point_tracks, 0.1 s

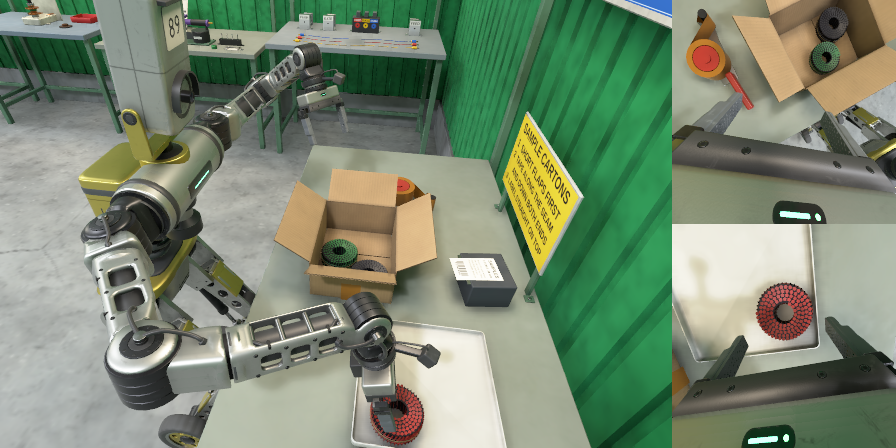R 92 297 675, 23 77 60, -7 63 -78, 109. L -19 -251 1066, 27 91 32, -74 41 -53, 110. Base. Camera 753, 2 -77 -63
0: (375.4, 352.2, 0.603)
1: (385.6, 357.5, 0.724)
2: (388.3, 428.0, 0.625)
10: (315.8, 90.0, 1.027)
11: (310.2, 140.4, 1.031)
12: (345.0, 127.1, 1.100)
base: (0.000, 0.000, 0.000)

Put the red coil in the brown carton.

0: (376.8, 353.4, 0.604)
1: (386.8, 358.5, 0.726)
2: (389.6, 428.9, 0.626)
